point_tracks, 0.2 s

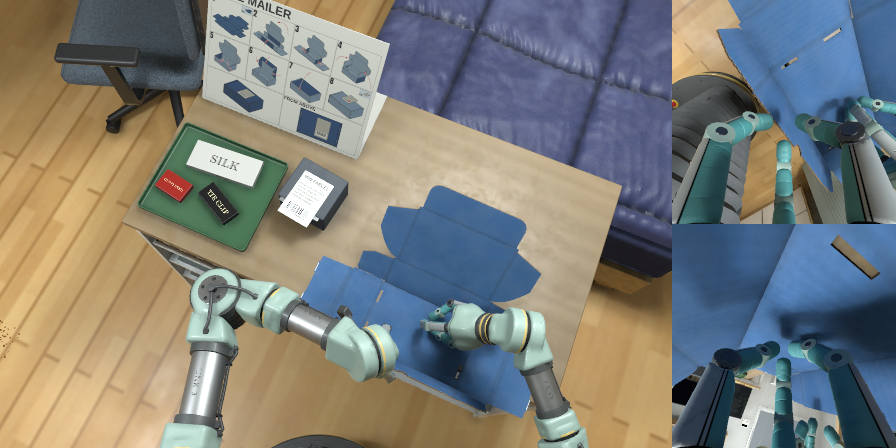R 204 212 1283, -55 7 83, -40 85 -34, 12, tips 0 -14 146, 12 7 147, -12 6 147. L 79 259 1196, 12 22 97, 43 -89 15, 29, tips 0 23 147, 19 -11 147, -20 -11 146. Base. Camera 2052, 0 -34 -94
0: (472.6, 326.3, 1.183)
1: (433.3, 315.6, 1.288)
2: (428.2, 329.2, 1.277)
3: (0.000, -0.014, 0.146)
4: (0.012, 0.007, 0.147)
5: (-0.012, 0.006, 0.147)
10: (370.9, 352.7, 1.079)
11: (379.9, 342.0, 1.199)
12: (369.4, 364.8, 1.192)
13: (0.000, 0.023, 0.147)
14: (0.019, -0.011, 0.147)
15: (-0.020, -0.011, 0.146)
base: (0.000, 0.000, 0.000)

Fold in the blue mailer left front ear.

0: (469.7, 328.0, 1.200)
1: (431.4, 317.1, 1.305)
2: (426.1, 330.9, 1.294)
5: (-0.012, 0.007, 0.147)
10: (333.0, 344.3, 1.083)
11: (356.5, 338.6, 1.196)
12: (345.9, 358.0, 1.192)
13: (0.000, 0.021, 0.147)
14: (0.017, -0.010, 0.147)
15: (-0.018, -0.010, 0.146)
